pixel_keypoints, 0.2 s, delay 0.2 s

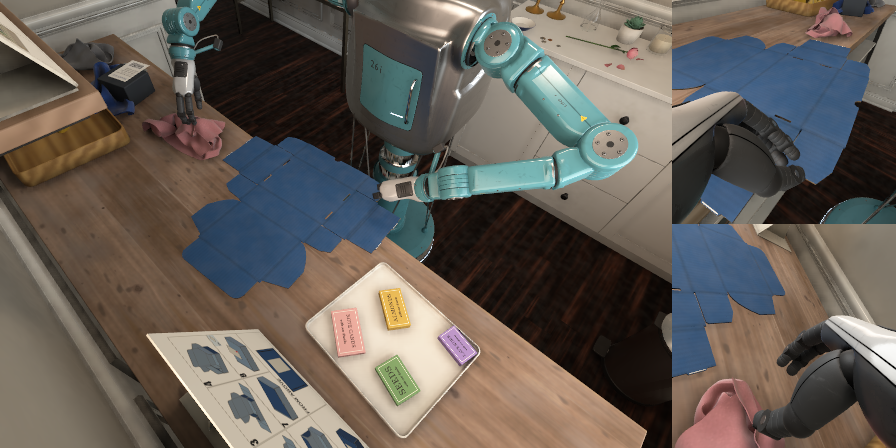R -393 -311 1027, -3 61 80, -7 79 -61, 55, tips 15 12 124, 21 82 125, 4 82 125. L 139 -94 986, -7 -6 100, 98 -21 5, 8, tips 16 -34 124, 21 -56 126, 4 -58 125. Base. Camera 1575, 3 -60 -80

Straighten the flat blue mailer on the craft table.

R347273500364320503354347498t500500500i500500500m500499500 L566448500558448499550450500t499494500i500505500m500506500
